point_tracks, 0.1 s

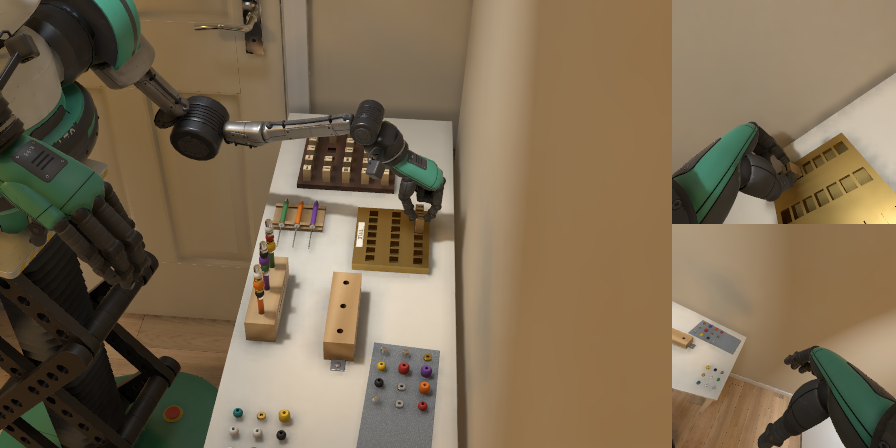R -253 25 812, 0 75 67, 95 21 -23, 96, tips 15 -12 123, 21 106 124, 4 106 125, -13 107 122, -28 104 102. L 159 -16 1494, 1 75 66, -100 -5 6, 3, tips 15 -34 124, 16 -59 126, 7 -45 63, -10 -42 56, -22 -42 51. Base. Camera 1036, 0 -75 -66
0: (60.2, 153.0, 0.732)
1: (37.7, 235.5, 0.825)
2: (137.6, 260.2, 0.799)
3: (0.015, -0.012, 0.123)
4: (0.021, 0.106, 0.124)
5: (0.004, 0.106, 0.125)
6: (-0.013, 0.107, 0.122)
7: (-0.028, 0.104, 0.102)
10: (424.0, 163.3, 1.414)
11: (413.4, 214.2, 1.494)
12: (425.8, 214.8, 1.493)
13: (0.015, -0.034, 0.124)
14: (0.016, -0.059, 0.126)
15: (0.007, -0.045, 0.063)
16: (-0.010, -0.042, 0.056)
17: (-0.022, -0.042, 0.051)
base: (0.000, 0.000, 0.000)

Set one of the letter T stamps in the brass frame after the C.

0: (60.3, 153.0, 0.732)
1: (37.7, 235.4, 0.826)
2: (137.7, 260.1, 0.799)
10: (423.7, 165.6, 1.417)
11: (414.1, 216.2, 1.497)
12: (424.7, 216.7, 1.496)
13: (0.016, -0.049, 0.119)
14: (0.018, -0.045, 0.121)
15: (0.007, -0.044, 0.064)
16: (-0.011, -0.042, 0.056)
17: (-0.021, -0.041, 0.051)
